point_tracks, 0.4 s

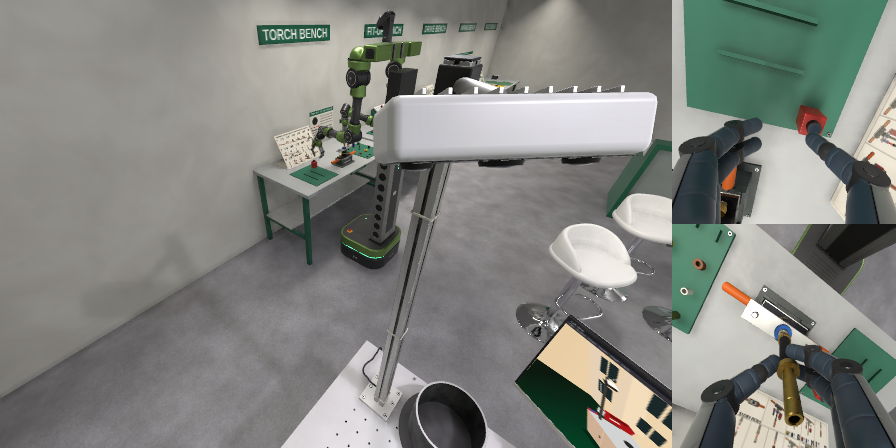R 74 -780 2457, -1 83 55, 0 55 -83, 5, tips 0 -11 144, 12 11 146, -12 11 146. L -157 -587 2404, 0 81 59, -85 -31 42, 47, tips 0 32 146, 12 -32 146, -12 -31 146. Base. Camera 1866, 1 -81 -59
0: (343.9, 119.9, 2.390)
1: (343.4, 133.7, 2.467)
2: (343.5, 134.5, 2.446)
3: (0.000, -0.011, 0.144)
4: (0.012, 0.011, 0.146)
5: (-0.012, 0.011, 0.146)
10: (316.2, 141.0, 2.333)
11: (313.5, 153.9, 2.419)
12: (319.9, 155.5, 2.390)
13: (0.000, 0.032, 0.146)
14: (0.012, -0.032, 0.146)
15: (-0.012, -0.031, 0.146)
base: (0.000, 0.000, 0.000)

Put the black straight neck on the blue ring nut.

0: (343.9, 121.5, 2.398)
1: (343.4, 135.2, 2.473)
2: (343.5, 135.9, 2.456)
3: (0.000, 0.001, 0.139)
4: (0.012, 0.001, 0.141)
5: (-0.012, -0.001, 0.141)
10: (316.2, 141.0, 2.333)
11: (313.6, 153.9, 2.418)
12: (320.0, 155.5, 2.390)
13: (0.000, 0.032, 0.145)
14: (0.012, -0.031, 0.146)
